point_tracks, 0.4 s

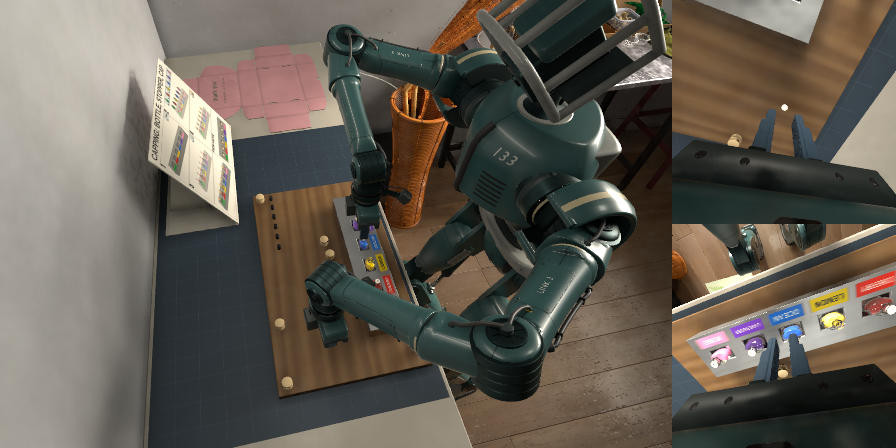R 66 16 1050, -1 63 77, 11 77 -63, 16. L -16 230 896, -1 62 78, 29 75 -59, 24. Base. Camera 914, 0 -62 -78
0: (365.3, 196.0, 0.958)
1: (361.2, 224.1, 1.062)
2: (363.4, 235.5, 1.039)
10: (327.1, 306.6, 0.802)
11: (330.5, 343.8, 0.883)
12: (324.6, 324.5, 0.909)
base: (0.000, 0.000, 0.000)

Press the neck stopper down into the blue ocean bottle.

0: (365.0, 196.8, 0.958)
1: (361.1, 224.2, 1.063)
2: (363.3, 236.0, 1.041)
10: (326.5, 306.9, 0.802)
11: (330.1, 344.0, 0.883)
12: (324.1, 324.7, 0.909)
